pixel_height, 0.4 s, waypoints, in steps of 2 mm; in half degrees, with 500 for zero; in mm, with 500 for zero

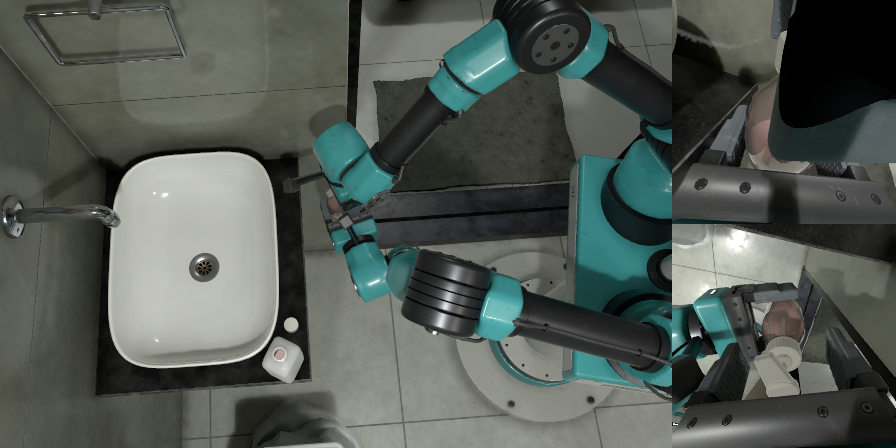R 4 1202 490, 0 100 0, -43 0 90, 82. L 2 1282 496, -34 13 93, 94 -1 34, 66. Camera 2077, -1 94 33, 100 1 0

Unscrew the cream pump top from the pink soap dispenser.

R341190438500504500460 L340201397500500500495
